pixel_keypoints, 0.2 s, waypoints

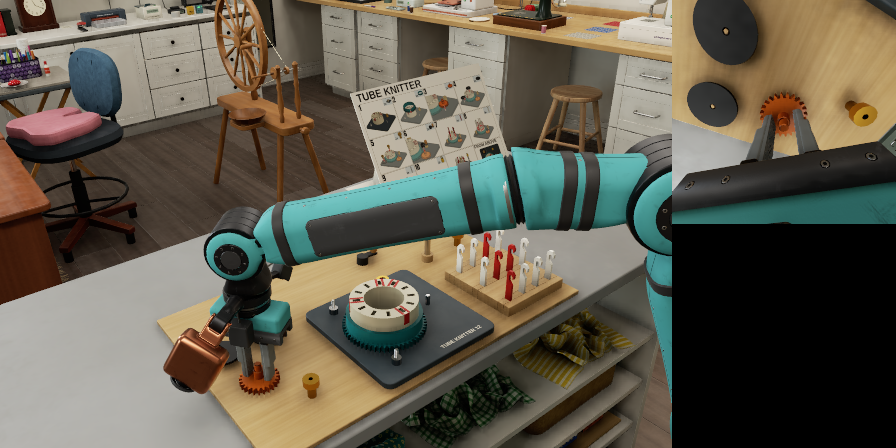R -121 225 962, 5 89 46, 95 10 -30, 25. Camera 674, -5 -88 -46

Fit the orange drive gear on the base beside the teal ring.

R413618500411711499433717501
